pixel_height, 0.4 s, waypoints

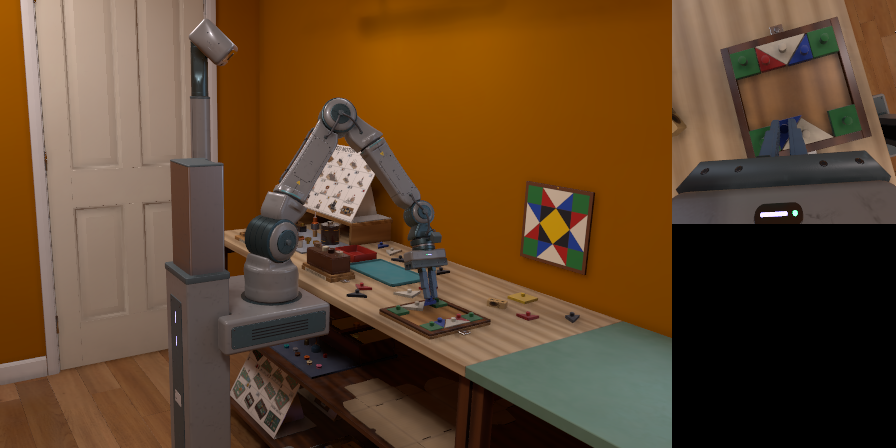R 273 554 1691, 15 92 -36, -92 0 -38, 12. Base. Camera 604, 1 21 98, 100 -2 0

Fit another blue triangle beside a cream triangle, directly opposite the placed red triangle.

R429294047500500500488 B500500500
